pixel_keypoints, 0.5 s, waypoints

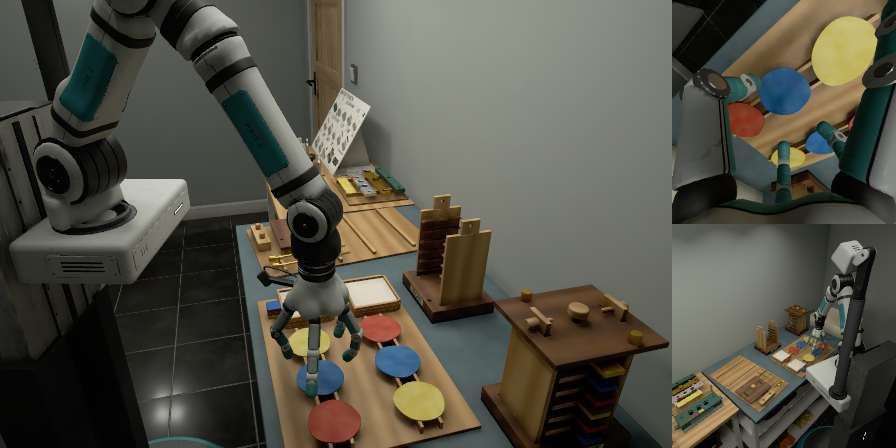R -30 212 822, 0 90 44, 97 -12 22, 88, tips 0 -52 147, 113 -37 129, 31 42 147, -31 42 147, -113 -37 129. Base. Camera 647, -1 -90 -44

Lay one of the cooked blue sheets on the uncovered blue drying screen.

R481628526452718524514701525t500500500i500500500m500500500r501500499l499500500 B500500500
